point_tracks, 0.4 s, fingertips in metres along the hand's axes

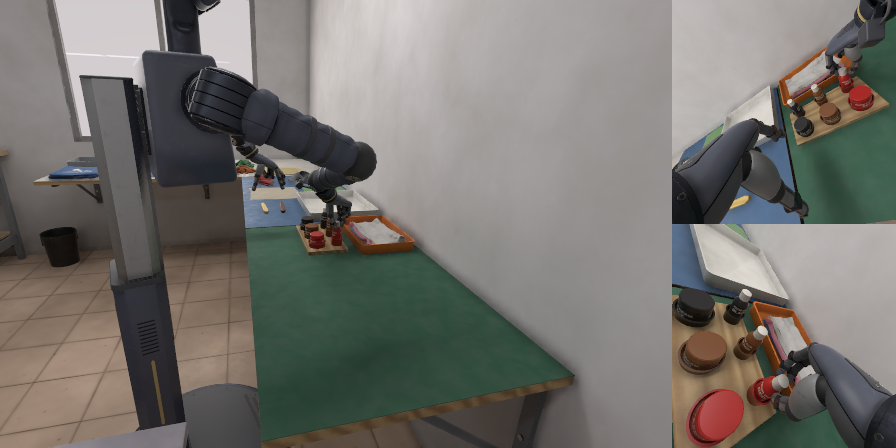R 6 2 1300, 8 93 37, 57 -34 75, 21, tips 15 29 124, 24 68 125, 6 63 125, -10 43 56, -22 42 51. L -264 -145 1383, -3 94 33, -90 12 -41, 96, tips 15 11 123, 24 -101 126, 6 -104 126, -10 -40 66, -21 -39 59. Base. Camera 522, 3 -95 -33
0: (334.1, 192.4, 1.255)
1: (333.4, 225.5, 1.284)
2: (339.8, 221.7, 1.315)
3 thumb: (0.015, 0.029, 0.124)
4 index: (0.024, 0.068, 0.125)
5 middle: (0.006, 0.063, 0.125)
6 ring: (-0.010, 0.043, 0.056)
7 little: (-0.022, 0.042, 0.051)
10: (266.5, 155.1, 1.343)
11: (252.9, 187.1, 1.359)
12: (281.9, 184.8, 1.407)
13 thumb: (0.015, 0.011, 0.123)
14 index: (0.024, -0.101, 0.126)
15 middle: (0.006, -0.104, 0.126)
16 ring: (-0.010, -0.040, 0.066)
17 little: (-0.021, -0.039, 0.059)
base: (0.000, 0.000, 0.000)

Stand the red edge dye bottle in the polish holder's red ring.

0: (334.2, 189.1, 1.252)
1: (331.8, 223.5, 1.272)
2: (341.6, 217.6, 1.320)
3 thumb: (0.015, 0.017, 0.124)
4 index: (0.024, 0.076, 0.125)
5 middle: (0.006, 0.076, 0.125)
6 ring: (-0.010, 0.041, 0.062)
7 little: (-0.021, 0.039, 0.058)
10: (266.5, 155.1, 1.343)
11: (252.9, 187.0, 1.359)
12: (281.9, 184.8, 1.406)
14 index: (0.024, -0.104, 0.125)
17 little: (-0.022, -0.039, 0.059)
